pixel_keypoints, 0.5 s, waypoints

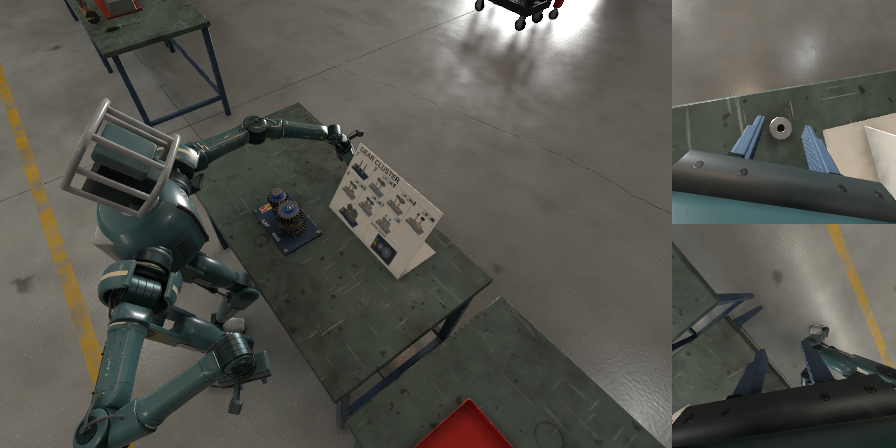R -204 382 928, 0 60 80, -97 20 -15, 47. L 94 -254 1635, 48 44 76, 22 78 -59, 53. Base. Camera 1213, -1 -60 -80

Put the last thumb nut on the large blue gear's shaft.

R406710500 L508394527521429521521412521 B500500500
